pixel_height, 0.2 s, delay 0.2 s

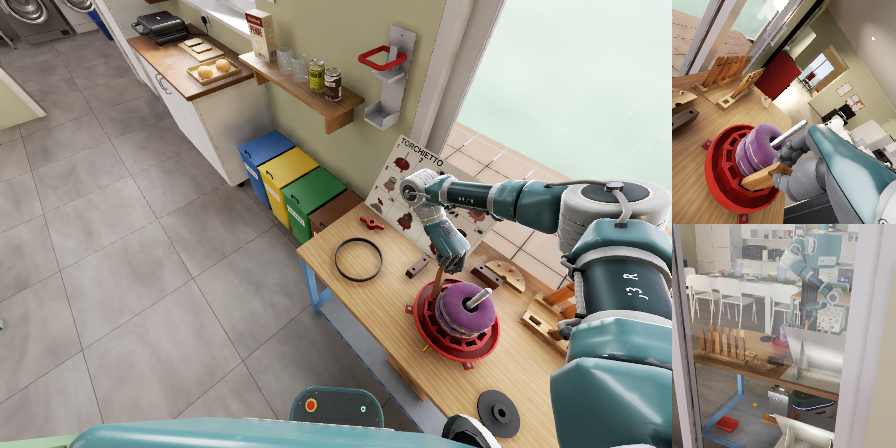R 285 606 300, 6 96 -27, 62 -25 -74, 5, tips 15 35 124, 24 55 126, 6 56 125, -10 42 56, -22 42 51. Base. Camera 822, 0 82 58, 100 0 0

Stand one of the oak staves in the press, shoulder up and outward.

R445266211500503501495t501510497i498494498m500495498r499501500l501499501 B500500500
